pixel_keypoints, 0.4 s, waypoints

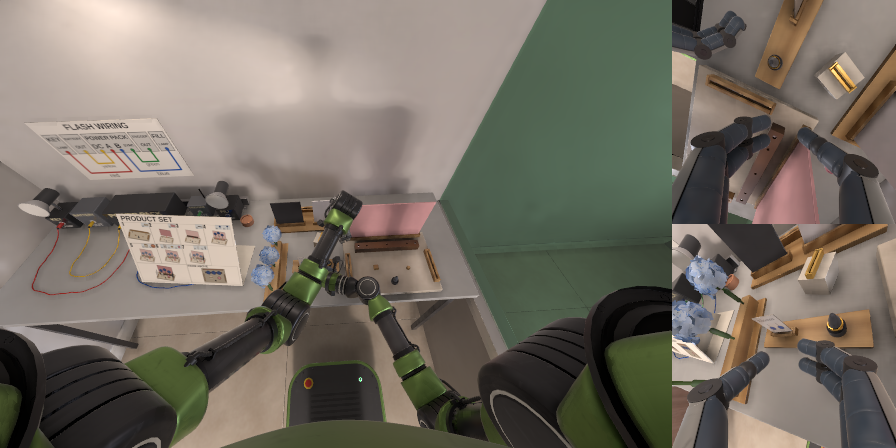R -70 180 855, -50 -10 86, 86 9 50, 31, tips 0 -25 145, 12 23 147, -12 23 146. L 20 41 885, 7 64 76, -39 -69 61, 29, tips 0 24 146, 12 -22 146, -12 -22 146. Base. Camera 1669, 0 -60 -80

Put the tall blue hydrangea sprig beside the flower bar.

R488596501465579489474575486t500502500i500499500m500499500 L502483501501507504507523496t500500500i500500500m500500500 B500500500
